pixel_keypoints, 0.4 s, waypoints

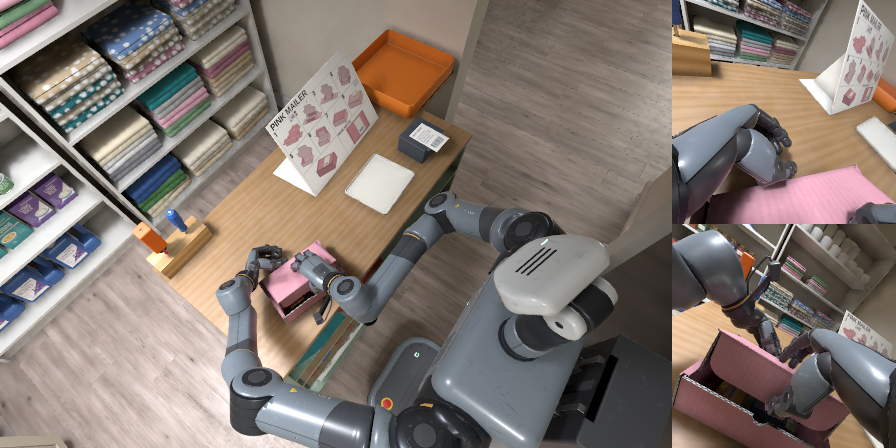R -85 150 1068, -25 30 92, -60 -79 10, 58, tips 17 9 124, 27 83 125, 6 85 125, -16 83 121. L -170 99 1158, 77 -8 63, 56 54 -62, 21, tips 17 -28 124, 25 -66 125, 6 -66 124, -14 -66 121. Base. Camera 1970, -6 -47 -88

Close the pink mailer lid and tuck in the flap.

R478568506476594506464568505t500508500i500496500m500496500r500499500 L407555501448554498439540503t500503500i500500500r500500500 B500500500
